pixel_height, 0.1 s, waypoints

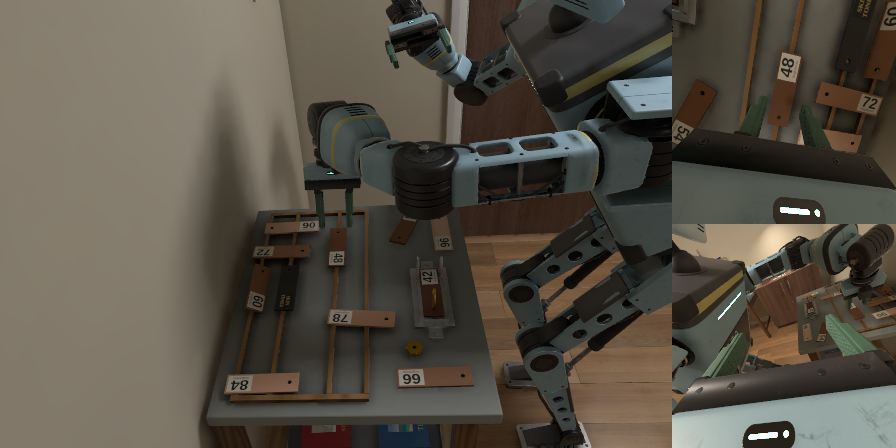R 152 483 1199, 9 15 -98, -98 19 -6, 110. L -61 694 883, -2 93 -36, -100 0 5, 46. Base. Camera 754, -5 62 78, 100 9 0

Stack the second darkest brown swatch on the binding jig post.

R421054271 L335222054500501500500 B500500500
